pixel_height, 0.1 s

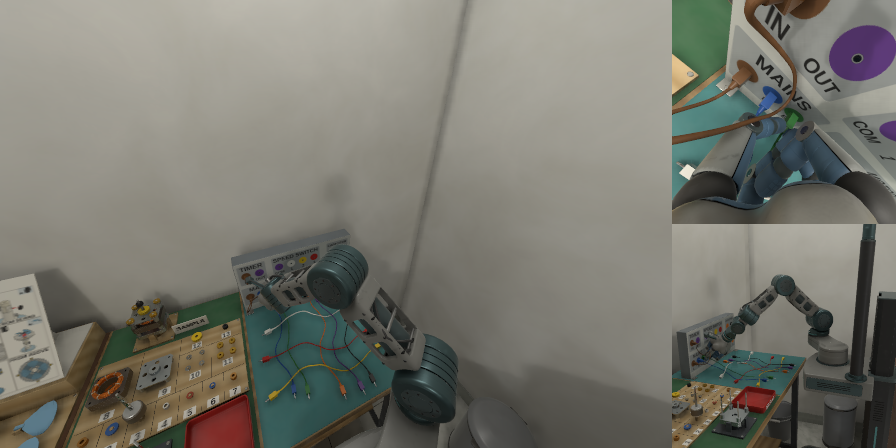R -246 682 618, -30 72 63, 90 0 43, 1, tips 0 -9 157, -23 0 94, 0 10 156, 17 0 122. Base. Camera 761, 0 51 86, 100 0 0

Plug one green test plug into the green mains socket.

R272291079501501501499t500514493i499500505m500484491r507500486 B500500500
